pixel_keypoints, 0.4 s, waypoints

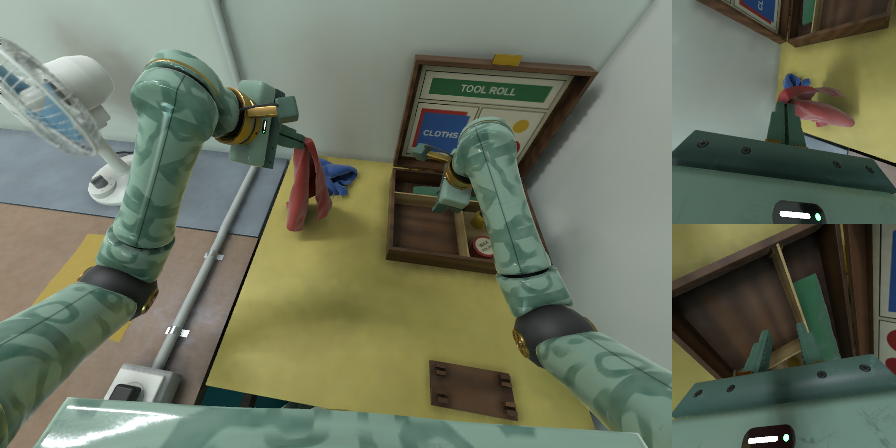R 238 -55 606, 4 30 95, 31 -91 27, 35. L -71 -148 472, 46 -6 88, -21 96 18, 2. Base. Head 3 54. Camera 1329, 0 -58 -81

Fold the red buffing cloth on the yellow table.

R624425500 L429373498475408497477394501 B500500500 E501500
